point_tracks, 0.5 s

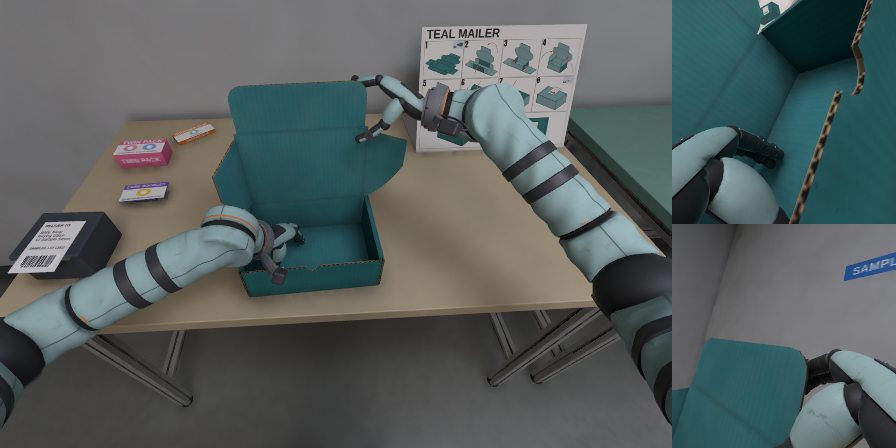R 26 -174 512, -82 39 41, -43 -90 -1, 60, tips 13 3 105, 18 75 105, 3 76 105. L -96 68 625, 0 64 77, -43 70 -58, 81, tips 13 11 103, 18 -89 104, 3 -89 105. Base. Head 0 42. Camera 526, 0 -66 -75
0: (420.0, 73.1, 0.463)
1: (361.5, 138.5, 0.513)
2: (340.4, 94.0, 0.512)
3: (0.013, 0.003, 0.105)
4: (0.018, 0.075, 0.105)
5: (0.003, 0.076, 0.105)
10: (277.9, 217.7, 0.533)
11: (272.8, 277.2, 0.596)
12: (299.1, 238.7, 0.654)
13: (0.013, 0.011, 0.103)
14: (0.018, -0.089, 0.104)
15: (0.003, -0.089, 0.105)
base: (0.000, 0.000, 0.000)
head: (-0.001, 0.734)

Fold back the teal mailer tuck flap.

0: (420.1, 78.1, 0.459)
1: (362.4, 141.2, 0.524)
2: (337.4, 97.0, 0.497)
5: (0.003, 0.076, 0.106)
10: (279.0, 220.0, 0.542)
11: (273.0, 279.6, 0.602)
12: (299.4, 242.1, 0.662)
13: (0.013, 0.009, 0.104)
15: (0.004, -0.090, 0.107)
